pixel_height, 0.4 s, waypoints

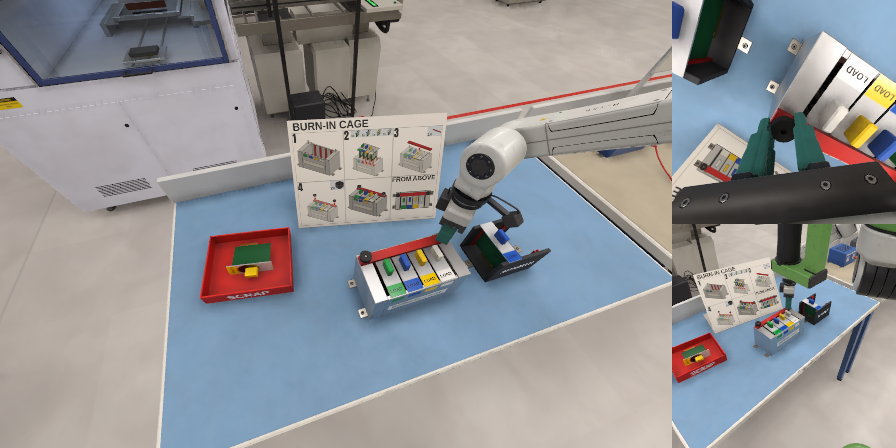R 257 509 346, 0 100 0, -54 0 -84, 25. Base. Camera 649, 0 81 59, 100 0 0

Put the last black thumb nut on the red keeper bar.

R445232140500500500515 B500500500
